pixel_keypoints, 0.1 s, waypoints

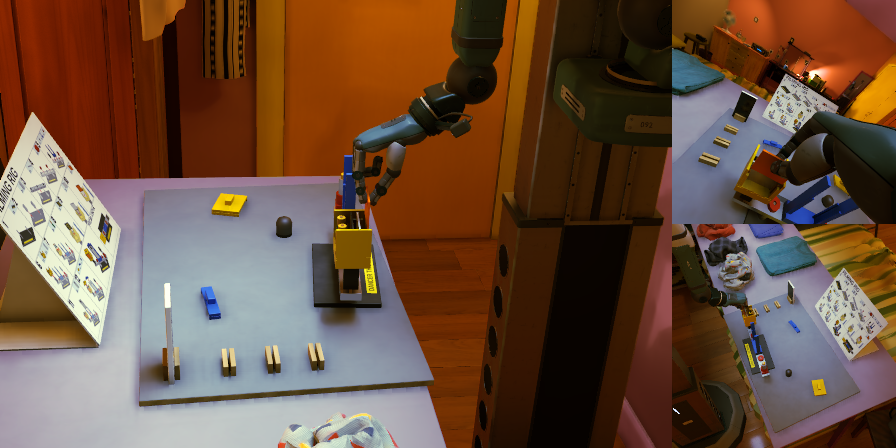R 50 -43 1499, -21 94 28, -98 -21 -2, 0, tips 15 40 124, 16 53 125, 6 45 62. Base. Camera 885, 4 -89 -46

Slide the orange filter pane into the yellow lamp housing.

R548352503537465502525461502t501511496i501491496m500500500 B500500500
